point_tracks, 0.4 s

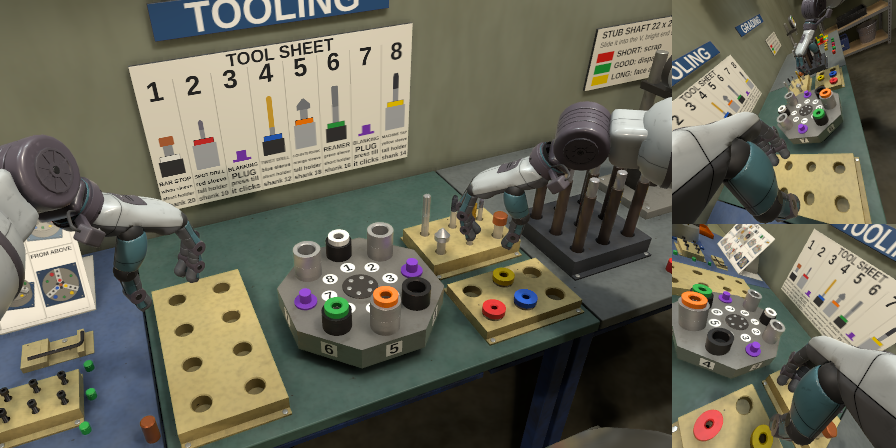R 286 19 1051, 4 81 58, -82 -30 48, 45, tips 21 25 153, 34 91 154, 9 91 154. L -242 83 802, 3 82 58, -59 48 -65, 56, tips 21 -20 153, 34 -96 155, 9 -96 155. Base. Camera 766, -4 -82 -57
0: (497.2, 177.7, 0.982)
1: (506.2, 238.8, 1.036)
2: (472.7, 227.9, 1.067)
3: (0.021, 0.025, 0.153)
4: (0.034, 0.091, 0.154)
5: (0.009, 0.091, 0.154)
10: (145.0, 211.5, 0.733)
11: (142.1, 296.9, 0.778)
12: (184.4, 267.6, 0.827)
13: (0.021, -0.020, 0.153)
14: (0.034, -0.096, 0.155)
15: (0.009, -0.096, 0.155)
base: (0.000, 0.000, 0.000)

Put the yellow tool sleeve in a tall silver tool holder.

0: (516.2, 206.3, 1.009)
1: (524.0, 264.2, 1.063)
2: (490.8, 253.1, 1.094)
4: (0.034, 0.090, 0.154)
10: (144.9, 211.1, 0.734)
11: (141.9, 296.5, 0.778)
12: (184.2, 267.2, 0.827)
15: (0.009, -0.097, 0.155)
